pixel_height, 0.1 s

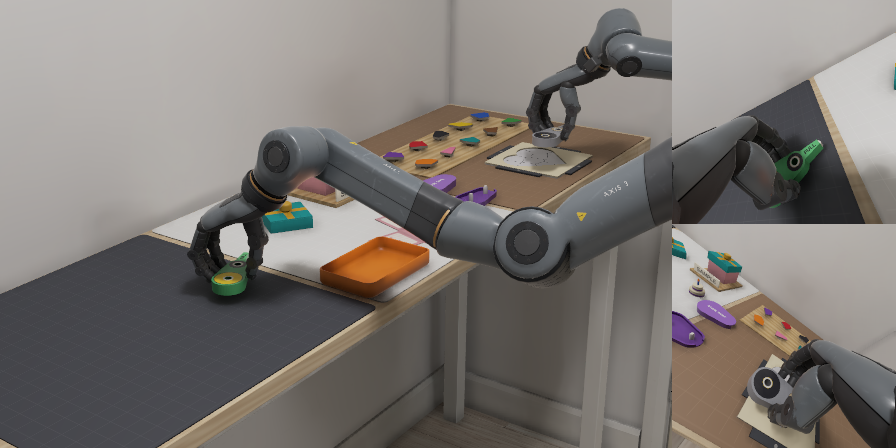R 394 577 1901, -4 100 -2, -78 -2 62, 34, tips 17 21 124, 26 73 125, 6 71 124, -14 67 121. L -164 624 1403, 0 100 6, 95 2 -31, 32, tips 17 -21 124, 26 -69 125, 6 -70 125, -15 -71 121. Camera 659, -1 37 93, 100 2 0

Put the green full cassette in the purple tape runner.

R551129082500500500485t502522494i499487497m500494498r500498499 L246252050500502500485t503467489i499517495m500511497r500505499
